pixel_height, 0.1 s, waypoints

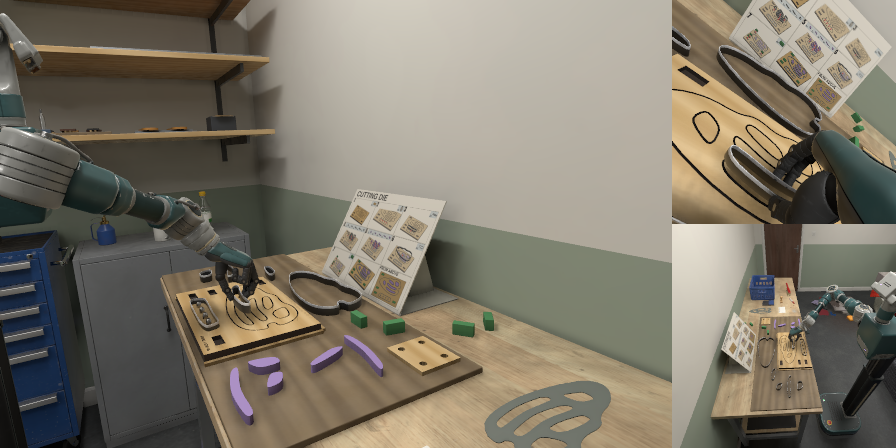R -248 335 922, 0 100 -1, 91 0 40, 15, tips 15 31 124, 24 61 125, 6 61 125, -10 42 56, -22 42 51. Base. Camera 416, -1 19 98, 100 5 0

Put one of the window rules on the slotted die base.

R239299067500500500486t502520493i498490497m500491496r500499501l501499501 B500501500
